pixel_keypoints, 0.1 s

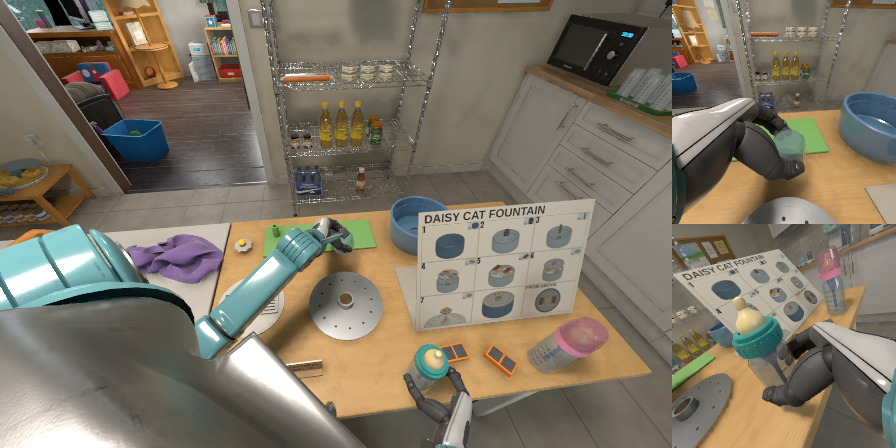R 180 304 531, -35 -28 89, 92 -27 28, 50, tips 15 12 124, 21 77 125, 4 78 125. L 22 45 714, 62 38 69, 33 67 -66, 43, tips 16 -16 124, 24 -73 125, 7 -76 125. Base. Head 40 45. Camera 647, 0 -71 -71

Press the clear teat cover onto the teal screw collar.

R634806501575729504597711497t502538490i499478495m501487497 L485504437519546435515525427t502475494i499513497m500513496 B500500500
